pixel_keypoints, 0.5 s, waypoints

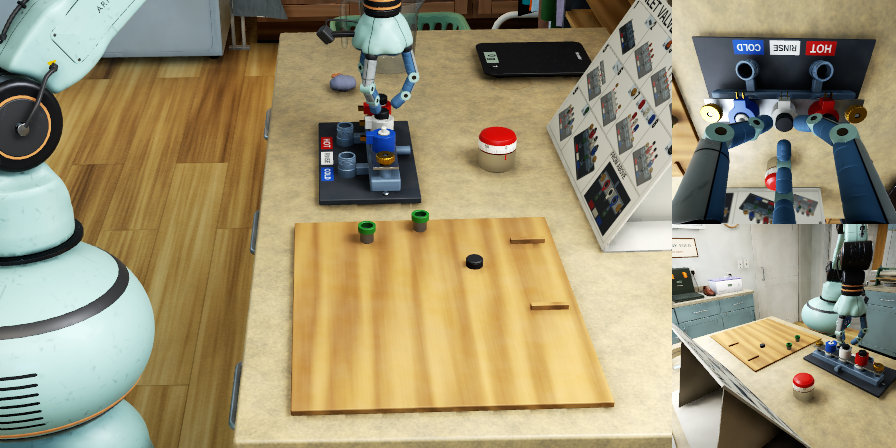R 75 -202 1786, 2 86 51, 47 -46 75, 28, tips 0 -23 147, 19 10 147, -19 11 147. Base. Camera 1697, -2 -87 -50

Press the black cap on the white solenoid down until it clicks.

R545221504537334503552317505t500499500i501501500m498501500 B500500500
